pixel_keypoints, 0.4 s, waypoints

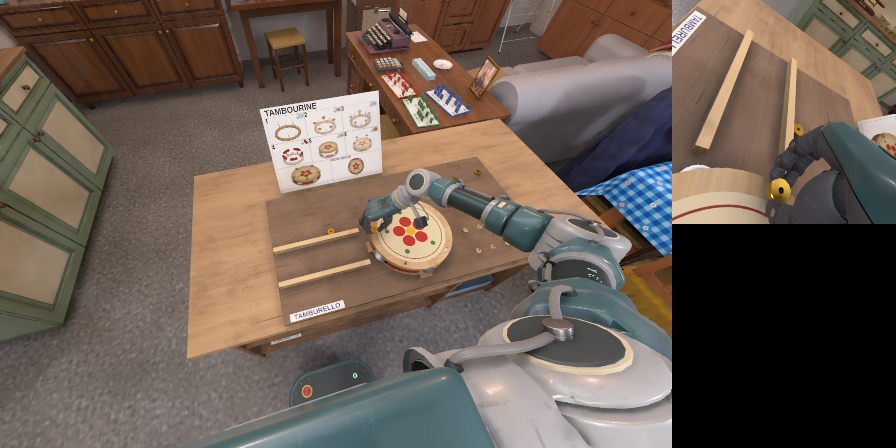R 123 16 797, 1 54 84, -100 0 1, 17, tips 14 30 124, 24 61 125, 6 63 125, -10 43 56, -22 42 51. Base. Camera 763, 0 -54 -84

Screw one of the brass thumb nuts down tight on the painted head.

R543471499540508495535503504t503514496i499493498m500492497r500500500l500500500 B500500500
